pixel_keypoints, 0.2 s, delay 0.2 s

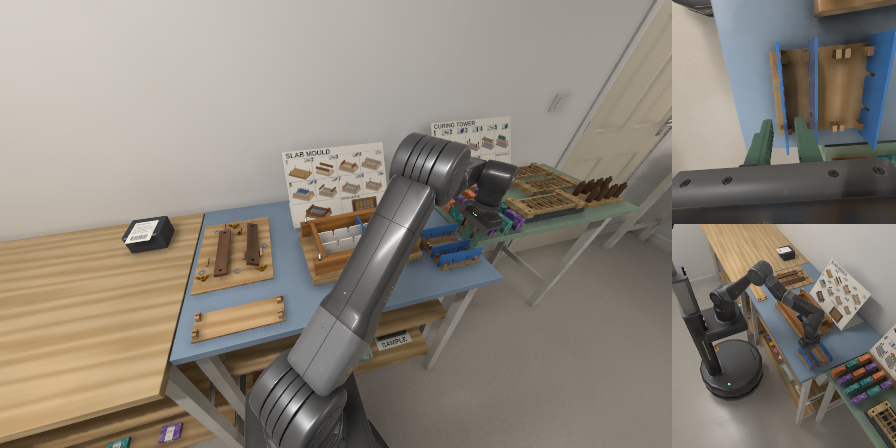R 429 51 788, 0 78 62, -26 -60 76, 24. Base. Camera 1490, 0 -78 -62

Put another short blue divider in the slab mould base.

R641496538 B500500500
